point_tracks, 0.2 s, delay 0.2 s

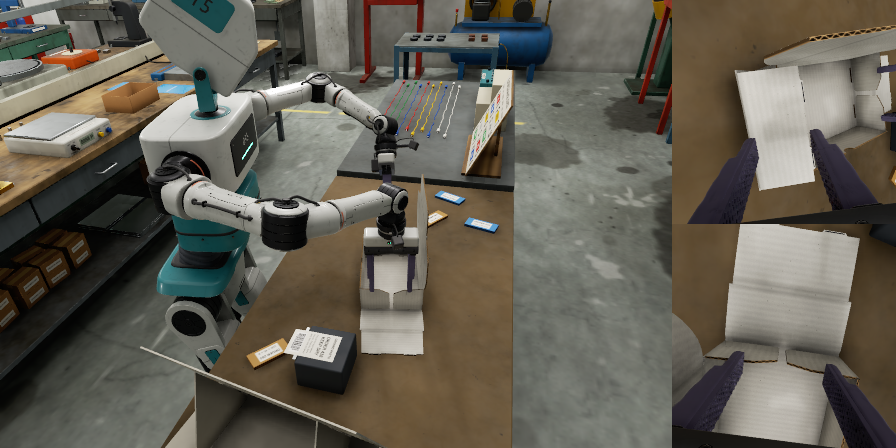R 140 158 1252, 5 84 54, -100 0 9, 84. L 157 -36 1464, 3 100 -3, -12 -3 -99, 56. Base. Camera 1700, -5 -84 -54
0: (390.0, 246.8, 1.187)
1: (410.1, 285.0, 1.247)
2: (369.3, 284.6, 1.257)
10: (385.8, 171.0, 1.468)
11: (387.2, 210.1, 1.426)
12: (387.4, 211.5, 1.502)
base: (0.000, 0.000, 0.000)

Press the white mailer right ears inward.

0: (388.5, 251.3, 1.194)
1: (408.7, 289.2, 1.254)
2: (367.9, 288.7, 1.264)
10: (389.4, 178.5, 1.510)
11: (389.7, 215.4, 1.459)
12: (389.6, 218.6, 1.534)
